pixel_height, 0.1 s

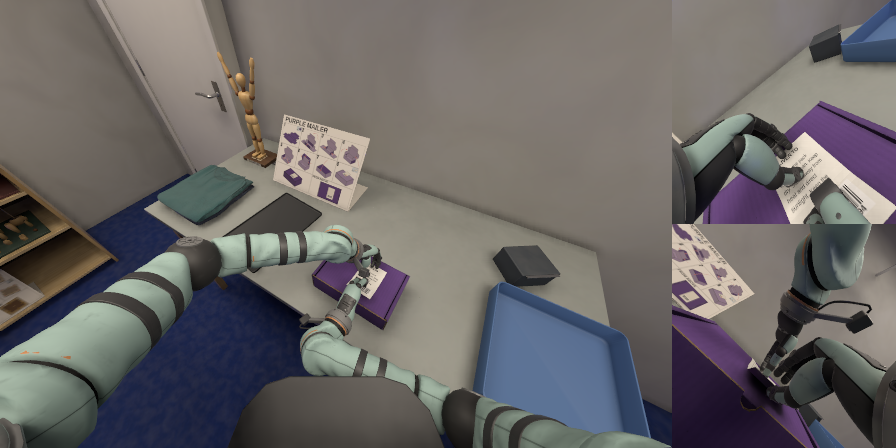R 64 586 291, 41 70 59, 39 -72 58, 14, tips 13 25 105, 18 52 106, 3 52 106. L 107 597 356, 19 97 -17, -68 0 -74, 24, tips 13 -20 104, 18 -58 106, 4 -54 103. Base. Head 0 45. Camera 685, 0 74 67, 100 0 0

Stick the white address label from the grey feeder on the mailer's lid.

R356289101500500500499t499500500i500501500m500500500 L370269083499500500506t500500500i500500500m499489505 B500500500 E500501
